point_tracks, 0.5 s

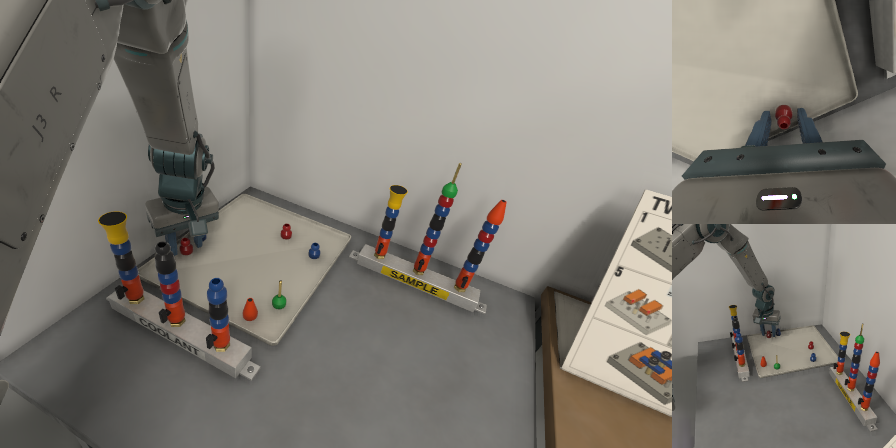R -296 40 702, -26 66 70, -78 29 -56, 38. Base. Camera 1335, 14 -79 -60
0: (182.0, 200.3, 0.617)
1: (199.3, 238.7, 0.718)
2: (169.6, 248.1, 0.686)
base: (0.000, 0.000, 0.000)

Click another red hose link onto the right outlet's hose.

0: (182.2, 201.8, 0.619)
1: (190.1, 242.9, 0.709)
2: (179.8, 246.2, 0.698)
